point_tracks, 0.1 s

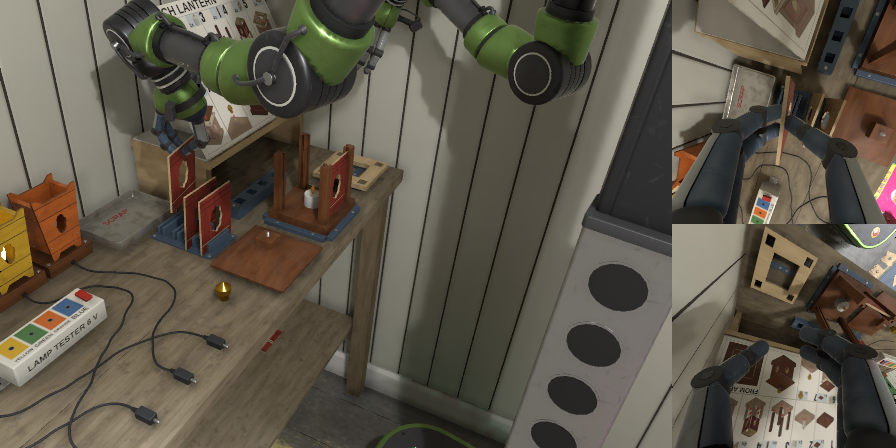R 58 -357 1250, -39 78 49, 7 55 -83, 33, tips 0 -25 145, 12 25 147, -12 24 146. L -282 -139 1043, -20 60 78, 93 35 -4, 0, tips 0 8 144, 12 -8 146, -12 -8 146. Base. Camera 668, 6 -83 -55
0: (385.4, 7.4, 1.191)
1: (360.3, 56.4, 1.272)
2: (362.9, 64.1, 1.228)
3: (0.000, -0.025, 0.145)
4: (0.012, 0.025, 0.147)
5: (-0.012, 0.024, 0.146)
10: (179.6, 96.4, 0.950)
11: (185.7, 149.0, 1.042)
12: (175.5, 145.2, 1.043)
13: (0.000, 0.008, 0.144)
14: (0.012, -0.008, 0.146)
15: (-0.012, -0.008, 0.146)
base: (0.000, 0.000, 0.000)

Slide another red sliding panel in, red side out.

0: (385.7, 7.4, 1.191)
1: (360.5, 56.4, 1.271)
2: (363.1, 64.0, 1.227)
3: (0.000, -0.026, 0.145)
4: (0.012, 0.026, 0.146)
5: (-0.012, 0.025, 0.146)
10: (191.9, 75.0, 0.931)
11: (191.6, 128.0, 1.025)
12: (180.6, 124.7, 1.023)
13: (0.000, -0.005, 0.137)
14: (0.012, 0.002, 0.141)
15: (-0.012, 0.004, 0.140)
